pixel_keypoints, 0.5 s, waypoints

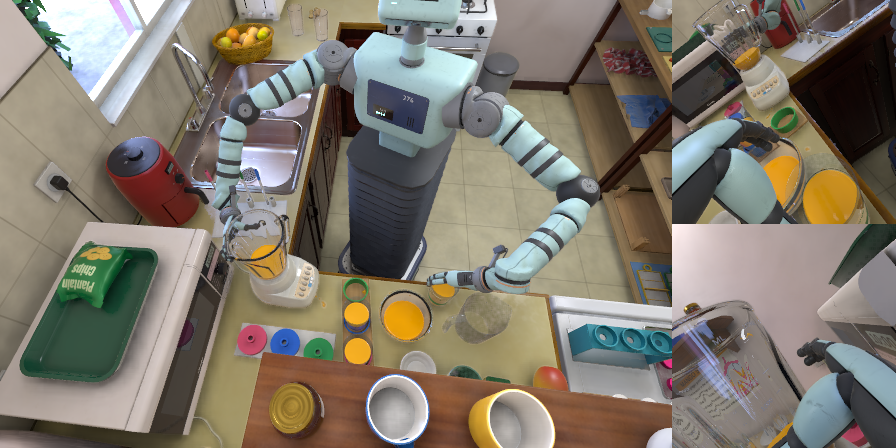R -247 50 1018, 87 38 -32, -49 67 -55, 81, tips 13 -31 89, 18 110 90, 3 110 91. L 319 163 998, 5 33 94, 100 2 -6, 81, tips 13 18 99, 18 -97 100, 3 -97 101. Base. Camera 2026, -5 -52 -85

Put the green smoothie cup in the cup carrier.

R381501500424507500402543500t500501500i500500500m500501501 L620575534t500500500i500500500m500500500 B500500500
